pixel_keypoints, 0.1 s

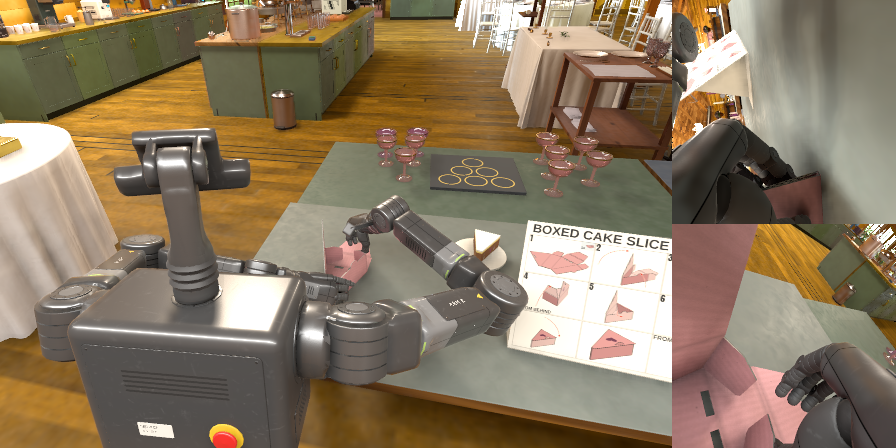R 59 66 1146, -3 76 65, -47 -59 66, 38, tips 11 22 124, 21 74 125, 4 74 125, -12 75 122, -28 77 109. L -5 180 1015, 38 14 92, -89 -22 40, 21, tips 17 -18 124, 21 -54 126, 5 -55 123, -12 -56 120, -28 -88 110. Base. Camera 1508, -3 -84 -54

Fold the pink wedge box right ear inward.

R521490490523549490511527494t507498501i501500500m500499500r500499500l500500500 L477609502493604499502610505t503460486i497526487m500511494r500501499l500500500 B500500500
